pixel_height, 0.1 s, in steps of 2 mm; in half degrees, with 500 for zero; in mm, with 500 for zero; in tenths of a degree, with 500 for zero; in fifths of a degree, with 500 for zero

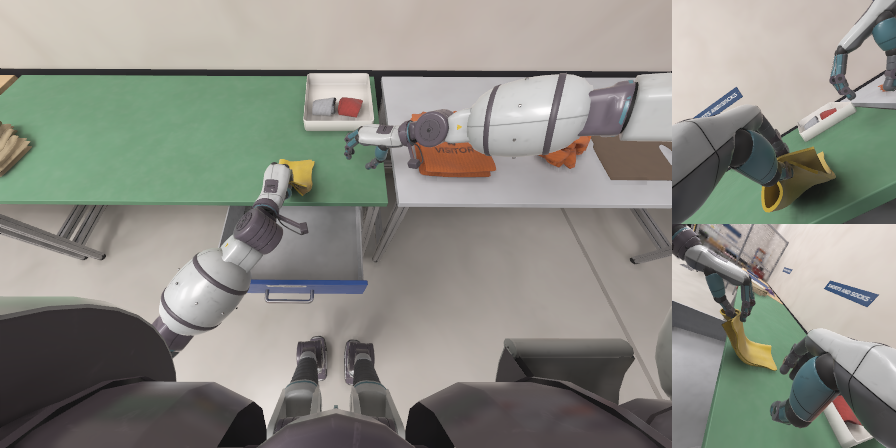R 79 570 529, -26 95 15, -85 -30 42, 50, tips 22 23 153, 30 93 154, 6 94 154. L -152 583 446, 1 80 59, 0 59 -80, 0, tips 22 -45 155, 29 -66 155, 6 -64 155. Base. Head 0 63. Camera 1514, 0 89 45, 100 0 0

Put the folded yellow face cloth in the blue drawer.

R366164472502506504501t500500500i500500500m500500500 L286178475492500500500t502475491i500513494m501508496 B500500500
